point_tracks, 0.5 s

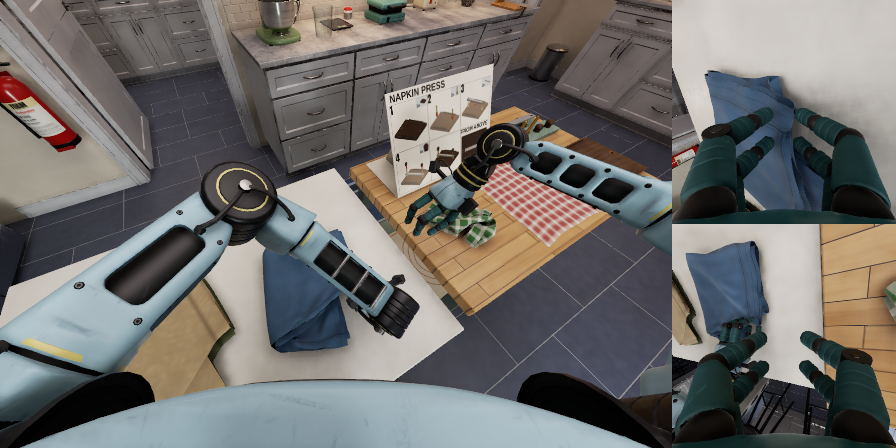R 203 2 538, -40 64 65, 85 0 52, 34, tips 18 -25 131, 19 25 131, -19 25 131, -19 -25 131. L 46 163 603, -24 6 97, 37 93 3, 22, tips 18 19 131, 19 -19 131, -19 -19 131, -19 18 131. Base. Head 0 54. Camera 621, 0 -58 -81
0: (458.1, 186.4, 0.460)
1: (412.5, 224.0, 0.524)
2: (427.3, 224.0, 0.552)
3: (0.018, -0.025, 0.131)
4: (0.019, 0.025, 0.131)
5: (-0.019, 0.025, 0.131)
6: (-0.019, -0.025, 0.131)
10: (369.7, 294.9, 0.487)
11: (355.0, 290.9, 0.604)
12: (349.3, 276.6, 0.603)
13: (0.018, 0.019, 0.131)
14: (0.019, -0.019, 0.131)
15: (-0.019, -0.019, 0.131)
16: (-0.019, 0.018, 0.131)
base: (0.000, 0.000, 0.000)
head: (0.000, 0.949)

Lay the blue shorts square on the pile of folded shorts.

0: (458.1, 186.3, 0.460)
1: (412.5, 224.0, 0.524)
2: (427.3, 224.0, 0.552)
10: (375.5, 301.7, 0.474)
11: (359.4, 298.1, 0.591)
12: (352.5, 281.0, 0.589)
13: (0.018, 0.022, 0.131)
14: (0.019, -0.022, 0.131)
15: (-0.019, -0.023, 0.131)
16: (-0.019, 0.023, 0.131)
head: (-0.002, 0.948)
